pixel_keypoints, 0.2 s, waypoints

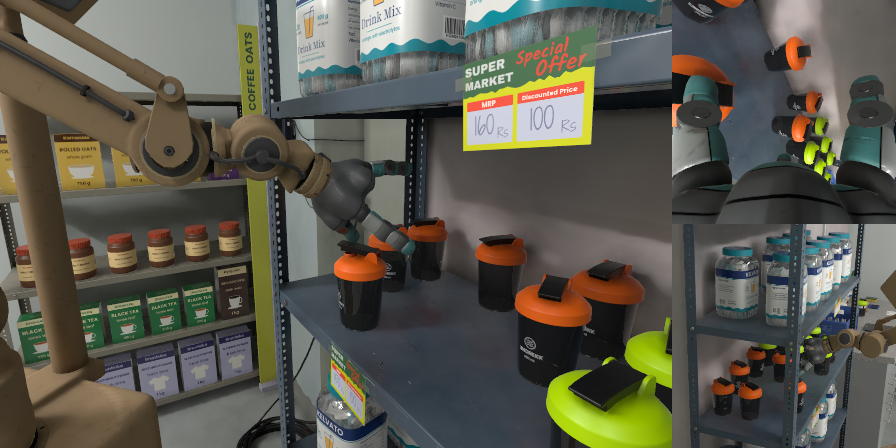R 73 -14 611, 79 39 48, 61 -39 -69, 133, tips 0 -80 120, 69 40 120, -69 40 120. Camera 330, -1 -97 -23

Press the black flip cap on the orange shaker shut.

R482444512514525506582463511t500501500i500500500m500500500
